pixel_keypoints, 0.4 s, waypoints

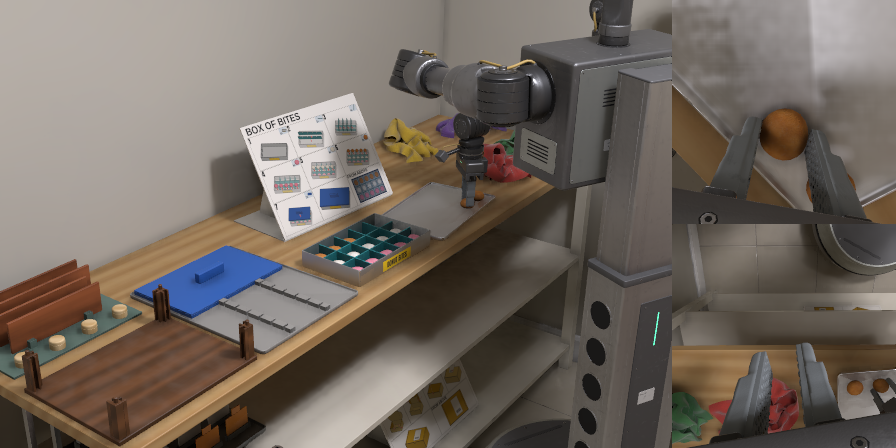R 683 -349 2441, 0 91 41, -42 37 -83, 20. L 353 -68 2523, 1 91 40, -13 -40 91, 34. Camera 991, -1 -91 -41

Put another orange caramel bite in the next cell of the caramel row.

R766230500 L632386496627445495632455498
